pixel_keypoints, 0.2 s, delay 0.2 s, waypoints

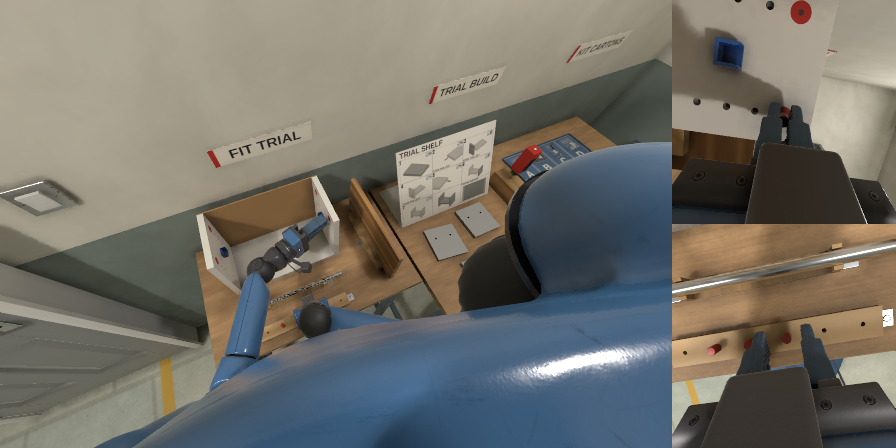R -77 260 798, -14 20 97, 92 -35 20, 36. L -44 -6 786, 72 -60 34, -1 -50 -86, 10. Base. Camera 891, 0 -50 -87

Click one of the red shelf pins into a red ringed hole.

R476631500466630499483618500 L456531500486492507487497495 B500500500
